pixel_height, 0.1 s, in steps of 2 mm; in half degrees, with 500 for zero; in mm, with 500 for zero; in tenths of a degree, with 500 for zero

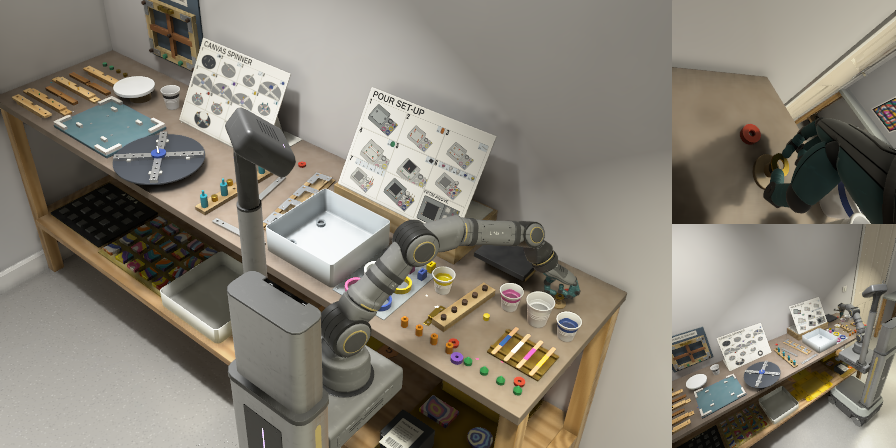R 566 1375 1474, 0 100 0, 93 0 -36, 10, tips 14 24 90, 15 54 91, 5 38 54. Base. Camera 2248, 0 61 79, 100 1 0

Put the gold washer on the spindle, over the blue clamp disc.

R562282461500500500490t500502499i501496498m500499501
